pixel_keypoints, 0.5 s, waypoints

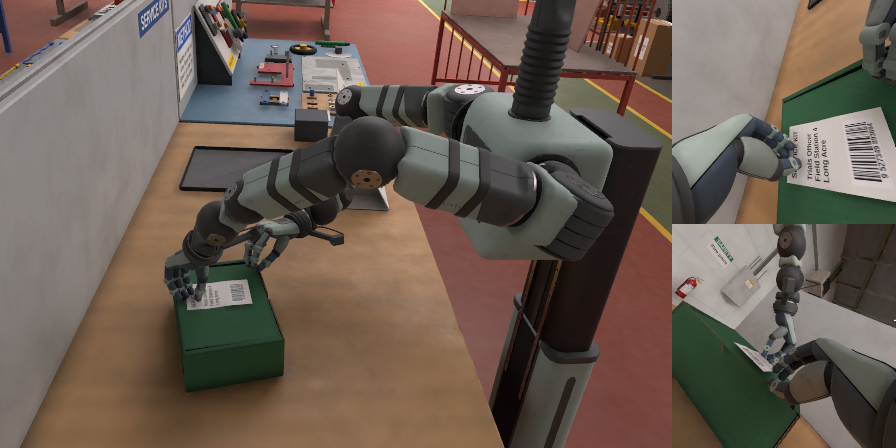R -154 80 1157, -47 86 -19, -52 -44 -73, 7, tips 14 32 103, 19 52 105, 5 52 105, -8 34 55. L -256 123 1066, -1 89 46, 81 28 -51, 10, tips 12 -28 105, 17 -52 106, 3 -50 105, -11 -51 102. Base. Camera 747, 7 -87 -49

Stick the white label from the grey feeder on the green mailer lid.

R449485501427570507412557496t497483503m500500500r500501500 L377512516389603513376594516t500500500i501497500m500500500r500500500 B500500500
